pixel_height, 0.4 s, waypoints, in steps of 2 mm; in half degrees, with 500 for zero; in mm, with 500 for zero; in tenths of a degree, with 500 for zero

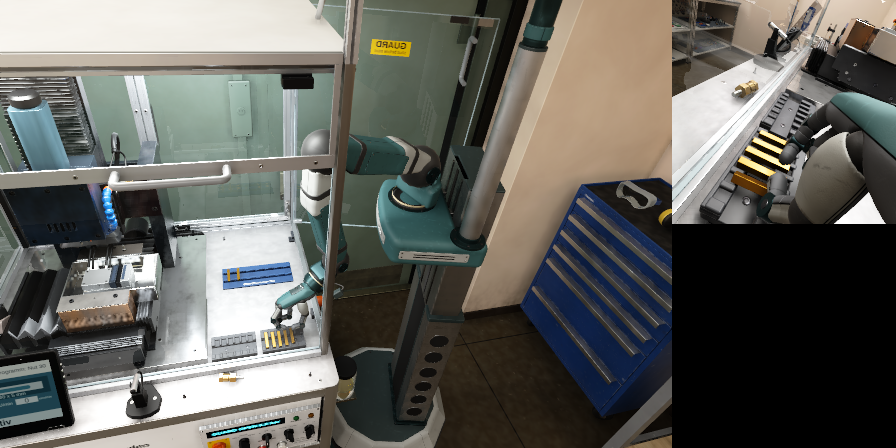R -67 965 746, -9 91 -41, -96 -18 -20, 6, tips 18 30 106, 19 58 108, 6 45 63. Base. Camera 1958, 4 62 79, 100 -7 0

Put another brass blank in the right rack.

R258291504532509512505t500498501i499507500m500499510 B500500500
